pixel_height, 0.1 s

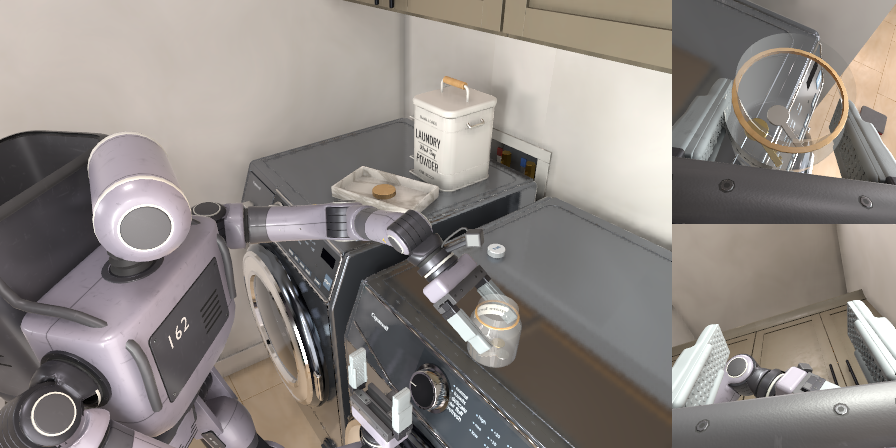R 21 637 550, 1 -100 -1, 60 2 -80, 94. L 215 606 609, 60 57 -56, -68 0 -73, 78. Camera 768, -4 54 84, 100 7 0

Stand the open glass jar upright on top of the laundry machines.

R378376131500500500500 L514335127500487500490
